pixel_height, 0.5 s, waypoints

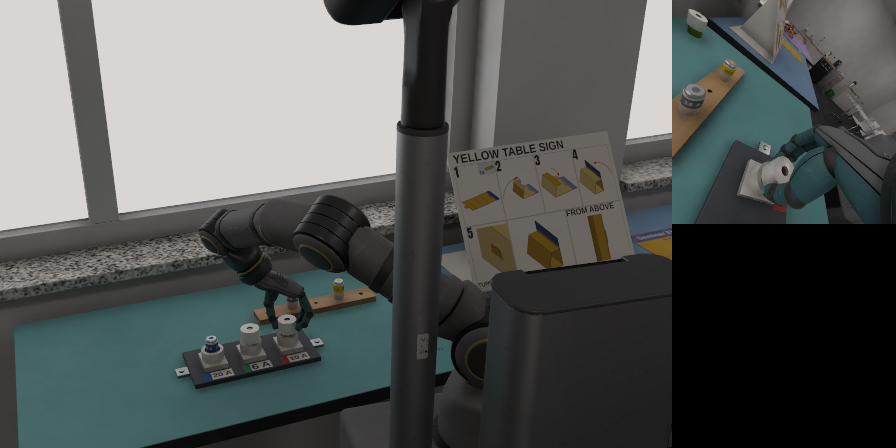R -92 733 1227, -1 100 1, 100 1 -1, 27, tips 11 19 104, 19 58 105, 5 59 105. Base. Camera 792, 0 40 92, 100 1 0

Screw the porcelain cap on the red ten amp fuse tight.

R287323057498492499505t500496500i500501500m500501500 B500500500
